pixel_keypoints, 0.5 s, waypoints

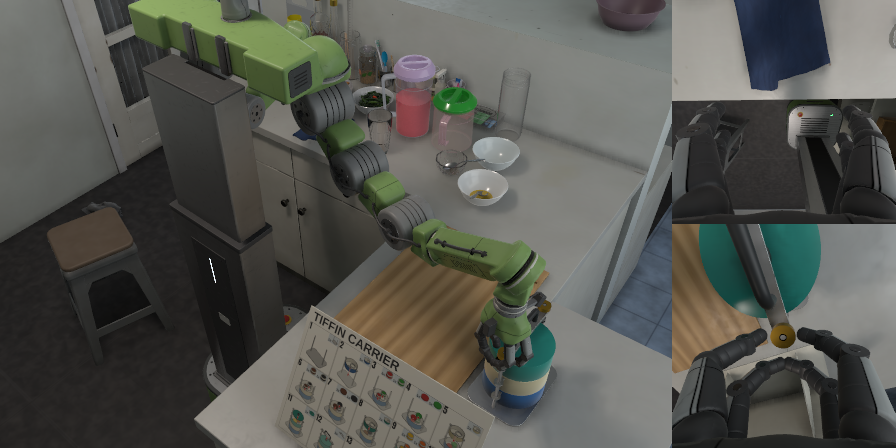R 325 263 1271, 4 75 66, 53 55 -65, 32, tips 18 -26 145, 18 22 145, -18 5 142, -18 -5 142. L -110 -392 2122, 4 75 66, 75 42 -52, 126, tips 18 74 147, 18 -74 147, -18 -74 147, -18 74 147. Base. Camera 1253, -5 -75 -66

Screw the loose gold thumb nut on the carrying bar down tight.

R668637501649678504672712497t500495501i500509501m500477485r500523485 L463275500482334500451313500 B500500500
